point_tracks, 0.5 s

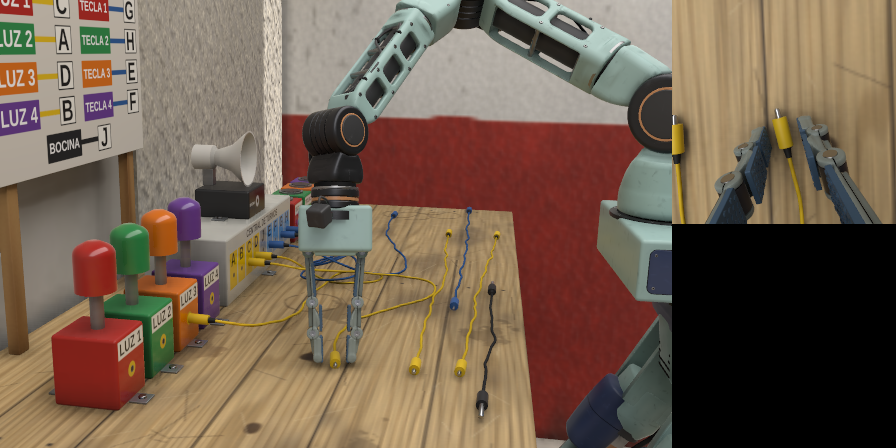R -2 159 1033, 0 100 -5, -100 0 -2, 30. Base. Camera 1205, 1 -98 -22
0: (333.9, 252.6, 1.038)
1: (352.6, 344.1, 1.033)
2: (314.7, 344.1, 1.032)
base: (0.000, 0.000, 0.000)

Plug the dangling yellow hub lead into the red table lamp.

0: (334.0, 252.4, 1.038)
1: (341.3, 344.0, 1.033)
2: (326.0, 344.0, 1.033)
